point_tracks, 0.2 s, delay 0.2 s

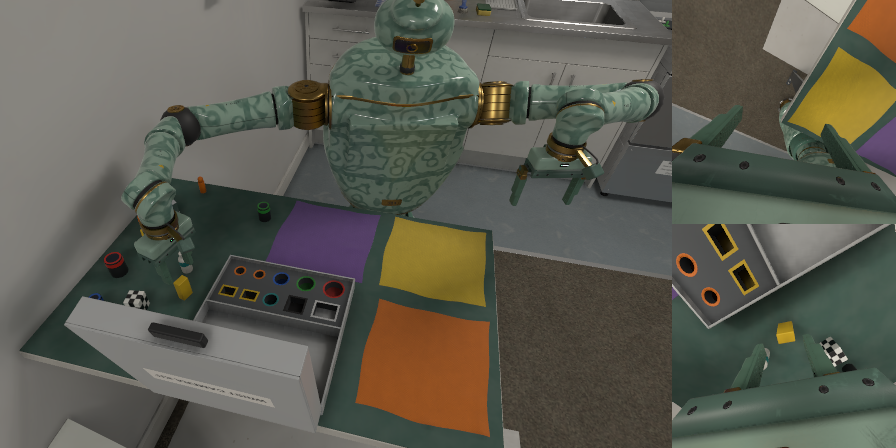R -345 98 914, -1 72 69, -47 61 -64, 52. L 453 -56 928, -1 73 68, -100 2 -4, 110. Base. Camera 798, 1 -73 -69
0: (161.6, 228.7, 0.831)
1: (188.2, 256.9, 0.938)
2: (164.7, 279.4, 0.891)
10: (560.8, 151.7, 0.846)
11: (511.2, 198.1, 0.925)
12: (568.9, 197.1, 0.930)
base: (0.000, 0.000, 0.000)

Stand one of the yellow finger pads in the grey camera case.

0: (160.3, 230.0, 0.831)
1: (187.1, 258.5, 0.937)
2: (163.0, 280.7, 0.891)
